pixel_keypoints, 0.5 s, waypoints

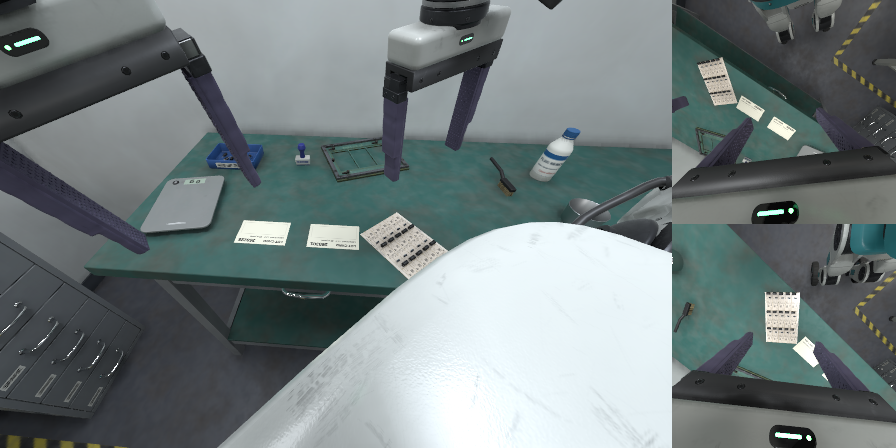R 137 -107 376, 11 63 77, -86 45 -24, 114. L -148 -21 255, 11 54 84, -79 56 -25, 118. Camera 465, 0 -68 -73

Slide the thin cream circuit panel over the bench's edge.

R583394790604458667571478769 L332477841406538821432505667
